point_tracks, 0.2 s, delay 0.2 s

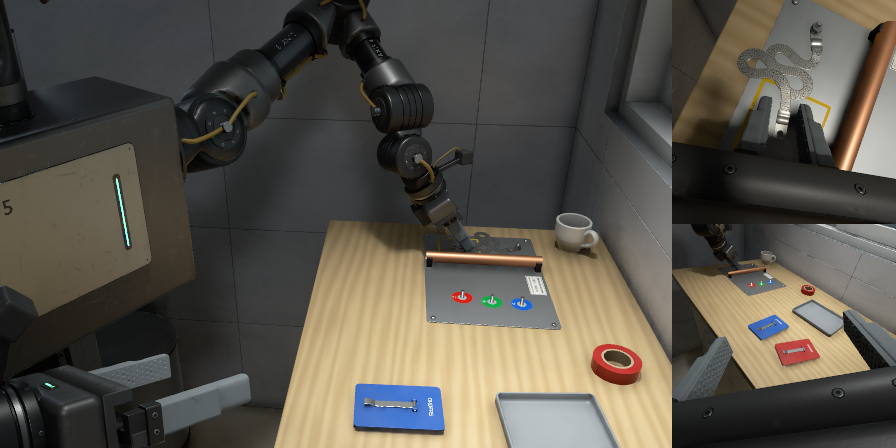R -116 124 504, 73 -10 68, 68 -3 -73, 110. L 234 28 1148, 57 69 44, 11 46 -88, 25. Camera 1376, 0 -89 -46
0: (31.8, 426.0, 0.422)
1: (151.7, 367.0, 0.551)
2: (236.0, 391.8, 0.456)
10: (429.8, 191.4, 1.096)
11: (466.8, 244.6, 1.129)
12: (459.8, 232.6, 1.168)

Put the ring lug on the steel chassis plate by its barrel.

0: (32.1, 426.2, 0.422)
1: (151.9, 367.2, 0.551)
2: (236.2, 392.0, 0.456)
10: (429.7, 187.4, 1.092)
11: (467.2, 241.6, 1.123)
12: (459.4, 228.4, 1.166)
